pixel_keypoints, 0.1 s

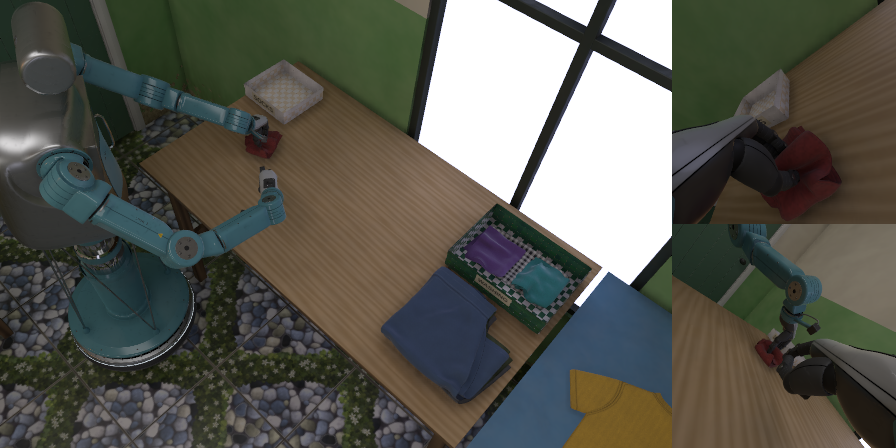R -211 -111 1867, -6 16 98, -7 -99 16, 0, tips 33 78 94, 29 110 122, 6 40 64. L -254 -281 2033, -2 55 83, -31 79 -53, 16, tips 15 -33 124, 21 -64 125, 4 -64 125. Base. Camera 1538, 3 -58 -82

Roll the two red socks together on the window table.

R430432500t500500500i500500500m500500500 L421338499423376502425370497t502480493i499513496m501506497 B500500500
